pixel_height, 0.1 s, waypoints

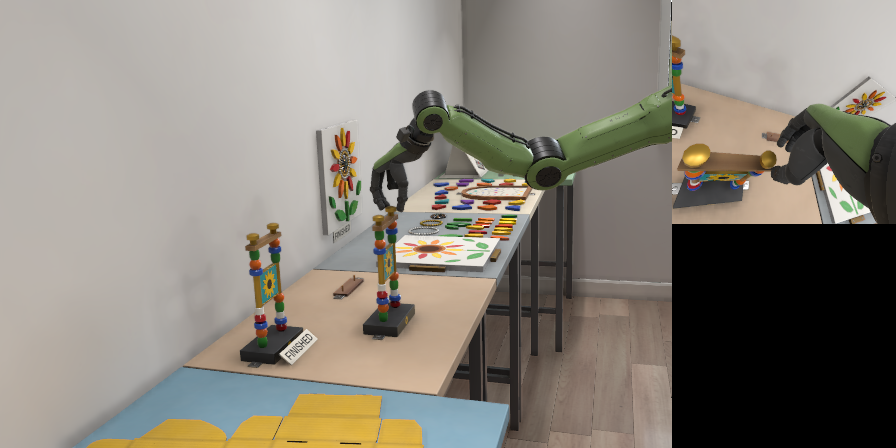R 100 307 1495, 0 100 -1, -68 1 73, 31, tips 15 23 125, 23 68 125, 6 69 125, -10 40 66. Base. Camera 554, -1 22 97, 100 6 0

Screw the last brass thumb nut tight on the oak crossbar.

R387205247500495500501t500500500i500502500m500500500r500500499 B500500500
